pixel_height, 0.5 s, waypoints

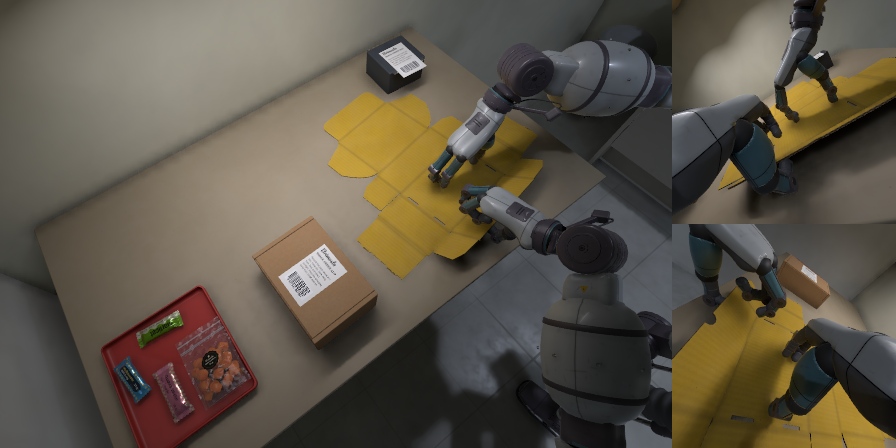R 264 754 524, -1 100 0, -83 0 -55, 85, tips 18 4 153, 29 109 154, 6 111 154. L 276 743 384, -25 94 25, 66 35 -66, 26, tips 25 -26 134, 25 -90 135, 9 -54 93. Base. Camera 776, -4 89 45, 100 4 0

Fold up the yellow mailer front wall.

R457174000499500499498t503501501i501501500m500499501 L450193064509500509499t499499499i500500500m500500501 B500500500
